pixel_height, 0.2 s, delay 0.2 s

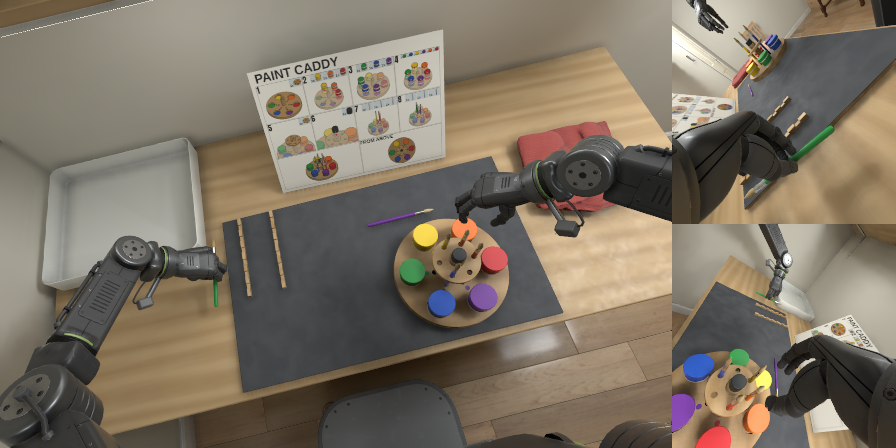R 192 666 288, -5 100 -7, -96 -3 28, 38, tips 12 14 104, 20 65 105, 5 65 106, -8 34 56, -18 33 50. L -350 843 250, 1 100 7, -99 2 -16, 4, tips 12 -29 105, 20 -45 105, 5 -45 106, -8 -35 49, -18 -34 45. Base. Camera 894, -8 91 40, 100 9 0

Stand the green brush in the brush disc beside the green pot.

R453211256483494514499t500500500i500500500m500500500r500500499l500500500 L249272096526522491496t501491497i499503499m500504498r500501501l500500500 B500500500
